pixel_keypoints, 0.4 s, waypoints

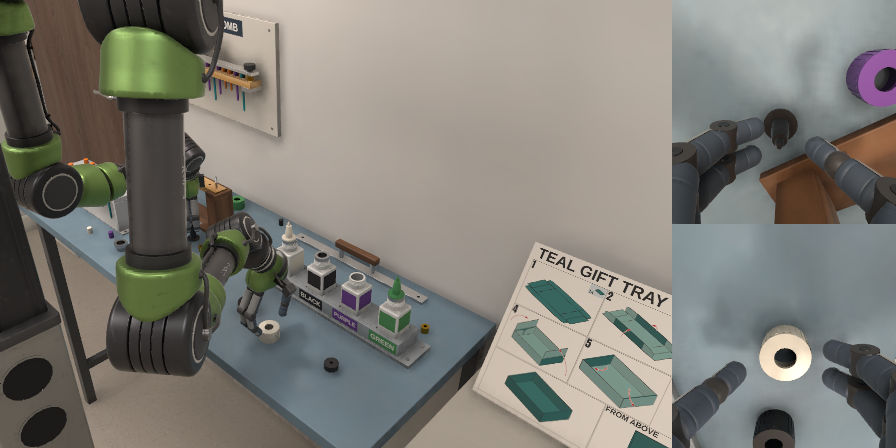R -137 192 1162, -3 86 51, -70 35 -63, 56, tips 0 -37 146, 12 37 147, -12 36 147. L -375 -4 1477, -3 86 50, -26 -49 83, 31, tips 0 25 145, 12 -23 147, -12 -24 146. Base. Camera 804, 3 -86 -50

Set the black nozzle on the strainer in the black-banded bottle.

R430566500447625502417652498t500500500i500500500m500500500 L352448509356503505357514512t500494501i500508500m500506501 B500500500
